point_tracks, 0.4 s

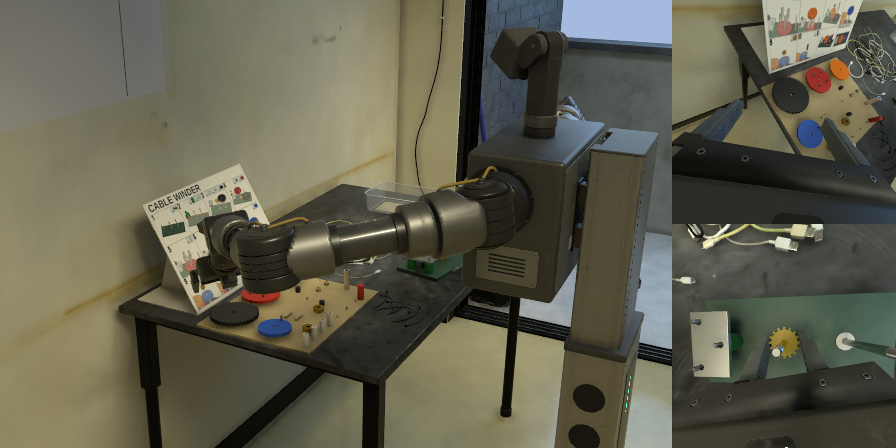R 296 81 2382, -38 79 48, 45 -30 84, 40. L -251 123 1856, -16 38 91, 93 -25 27, 110. Base. Camera 925, 0 -94 -34
0: (458.5, 217.9, 2.324)
1: (435.8, 255.0, 2.357)
2: (443.1, 247.9, 2.407)
10: (223.8, 260.7, 1.746)
11: (249.7, 271.1, 1.873)
12: (192.8, 286.8, 1.838)
base: (0.000, 0.000, 0.000)

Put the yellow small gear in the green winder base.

0: (458.4, 217.9, 2.324)
1: (434.8, 255.9, 2.351)
2: (444.0, 247.1, 2.414)
10: (224.1, 260.5, 1.746)
11: (241.2, 273.4, 1.868)
12: (201.8, 284.2, 1.844)
